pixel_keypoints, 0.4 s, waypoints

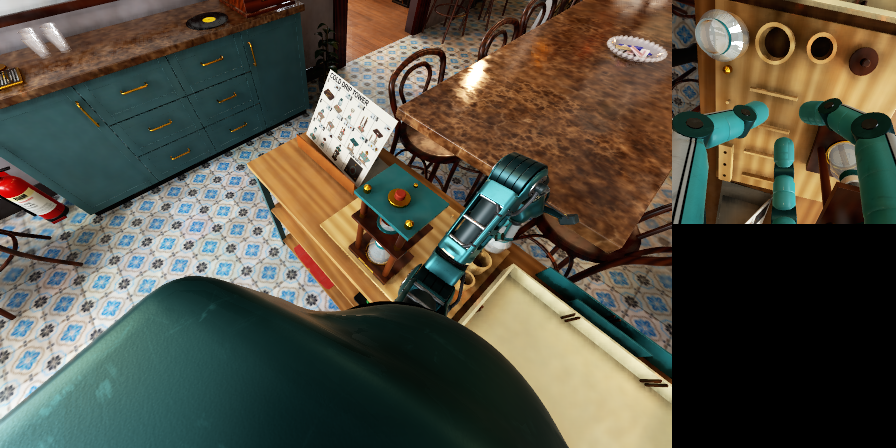R 404 3 622, 14 48 87, -92 38 -6, 31, tips 0 -24 153, 20 12 153, -20 12 153. Base. Head 38 59. Camera 812, 0 -52 -85

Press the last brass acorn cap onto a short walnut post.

R656497653647522629630533629t500500500i500500500m500500500 B500500500
